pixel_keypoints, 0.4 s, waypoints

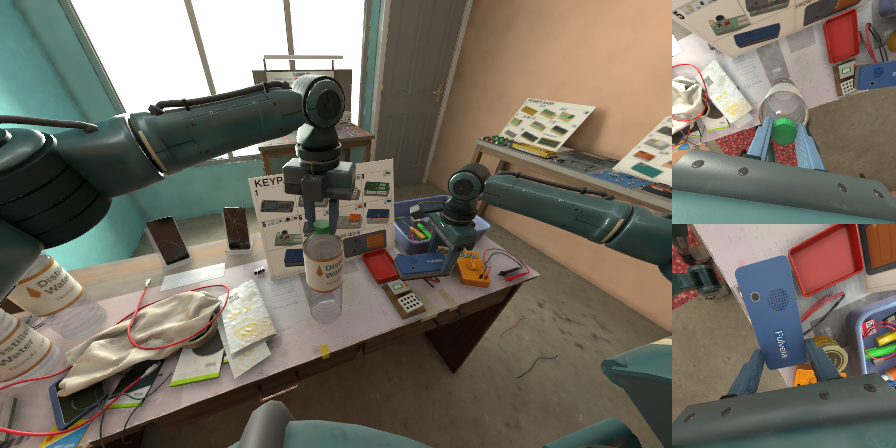R 259 85 564, -1 81 59, -14 -59 80, 57. L -26 3 428, 0 81 58, 97 13 -18, 30. Base. Head -14 36. Camera 531, 0 -81 -59

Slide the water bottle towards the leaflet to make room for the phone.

R609496495606565512583543480 L481401485494497490474492486
